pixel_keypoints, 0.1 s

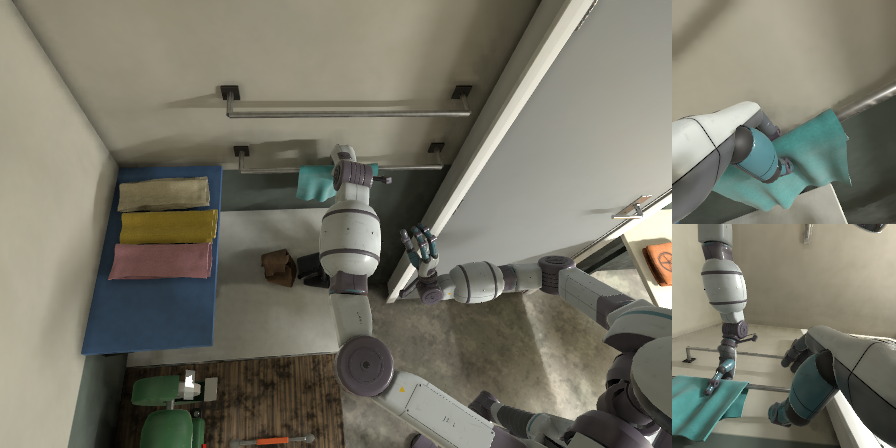R 242 28 1296, -46 -89 -3, 31 -13 -94, 69, tips 21 13 153, 30 103 155, 6 103 154. L 16 -154 1247, -12 32 94, 18 94 -30, 0, tips 22 -46 154, 30 -67 156, 5 -66 154. Base. Camera 2227, 8 -48 -87

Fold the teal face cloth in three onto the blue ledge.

R590560499t500499500i500499500m500500500 L514396500508426501507421499t501487496i499510496m500503498 B500500500
